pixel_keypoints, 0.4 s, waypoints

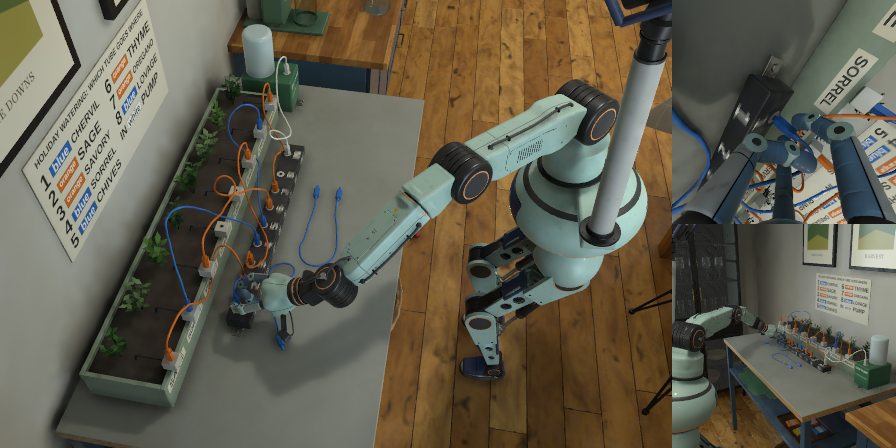R -213 172 1408, -84 19 50, -50 -60 -62, 27, tips 0 26 109, 16 9 147, -17 9 147. Base. Camera 2072, 1 -64 -77

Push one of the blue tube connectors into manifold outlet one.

R444596493407614492396600494t500500500i500500500m500500500 B500500500
